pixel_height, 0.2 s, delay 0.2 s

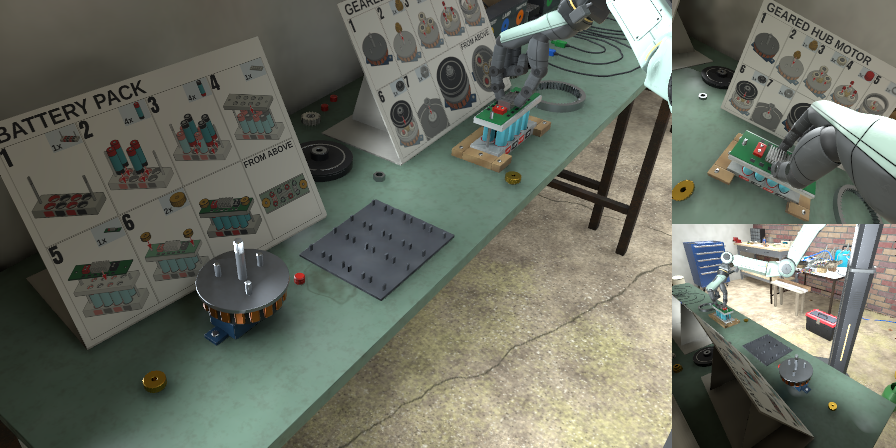R 315 544 1125, -13 98 -16, -76 0 65, 9, tips 20 36 148, 21 74 150, 8 54 75, -14 52 67. Base. Camera 642, -1 60 80, 100 1 0

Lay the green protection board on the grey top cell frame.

R509094098500500500505t500495500i499504500m500500500r500500500 B500500500
